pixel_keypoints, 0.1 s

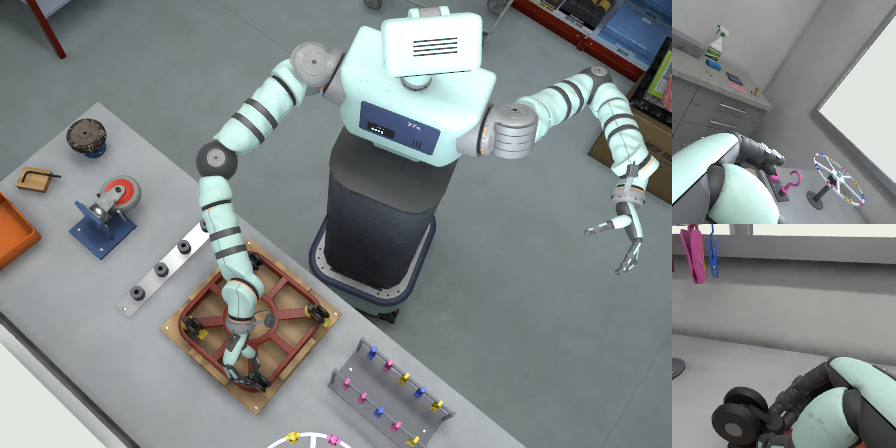R -190 339 1345, 42 75 50, -73 61 -30, 13, tips 13 25 104, 18 50 105, 3 51 105. L 552 54 1232, -80 60 -9, -60 -78 17, 81, tips 13 10 103, 18 -89 104, 3 -89 105. Base. Camera 2313, 4 -40 -92

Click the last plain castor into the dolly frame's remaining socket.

R388673504419721502411730505t504533484i499477489m501488494 L810486500 B500500500
